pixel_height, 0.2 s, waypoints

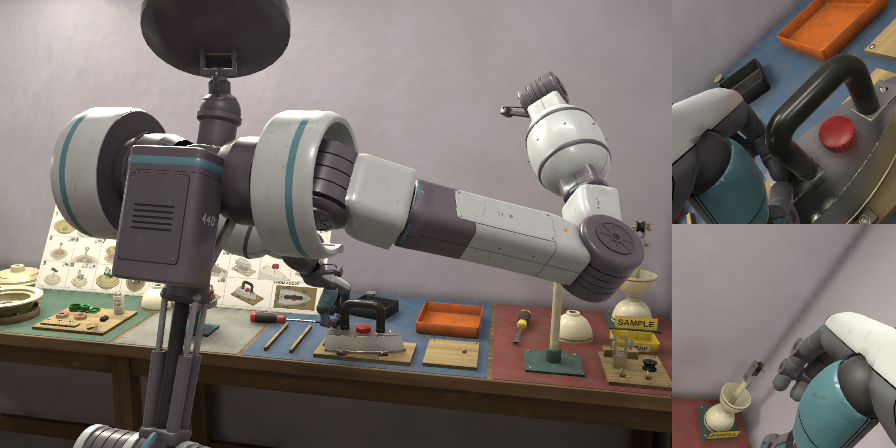R 561 192 1659, 28 93 26, 68 -38 63, 46, tips 22 25 153, 34 91 155, 9 91 154. L -5 615 1728, -2 100 0, -51 -1 -86, 0, tips 25 -45 133, 28 -67 134, 9 -54 91. Base. Camera 677, 0 20 98, 100 0 0

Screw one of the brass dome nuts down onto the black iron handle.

R573165484500500500499t500500500i500500499m500500500 L333325063499532498500t499503500i499498502m500500502 B500500500
